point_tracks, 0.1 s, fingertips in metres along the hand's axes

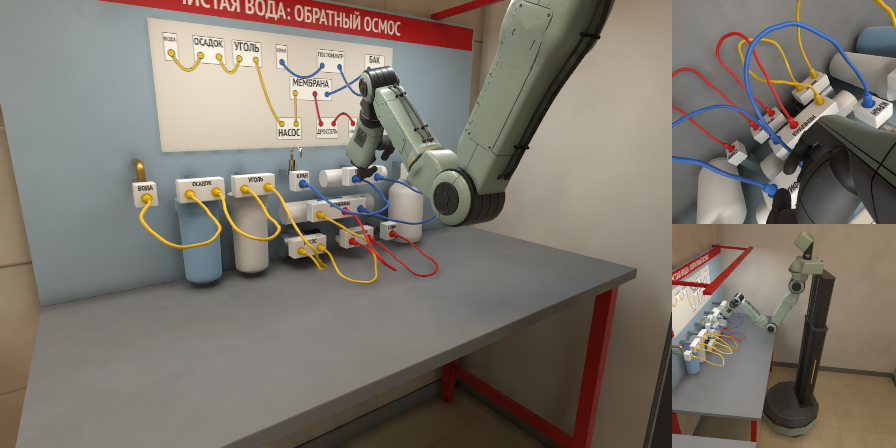R 121 -166 1094, 43 17 89, -68 71 19, 10, tips 22 36 128, 24 78 131, 8 53 90, -13 49 80. Base. Camera 396, -1 -97 -24
0: (363.0, 147.9, 0.987)
1: (382.9, 158.6, 1.091)
2: (375.2, 166.7, 1.096)
3 thumb: (0.022, 0.036, 0.128)
4 index: (0.024, 0.078, 0.131)
5 middle: (0.008, 0.053, 0.090)
6 ring: (-0.013, 0.049, 0.080)
base: (0.000, 0.000, 0.000)

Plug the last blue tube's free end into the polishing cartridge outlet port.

0: (388.8, 139.6, 0.989)
1: (405.7, 151.9, 1.093)
2: (397.3, 159.8, 1.099)
6 ring: (-0.013, 0.049, 0.079)
